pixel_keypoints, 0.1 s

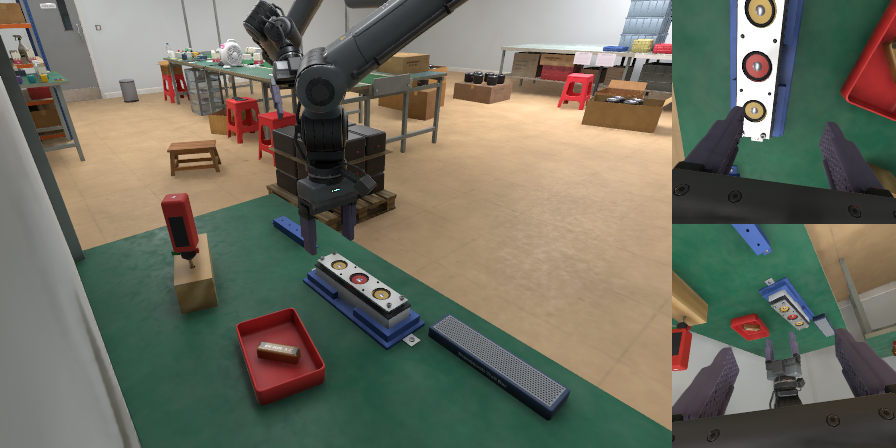R -83 -275 953, 22 96 -19, 95 -17 26, 94. L -12 28 734, 3 88 48, -82 30 -49, 74. Base. Camera 515, -2 -88 -47

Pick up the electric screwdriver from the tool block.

R455264500 L466407486448511489493490486 B500500500
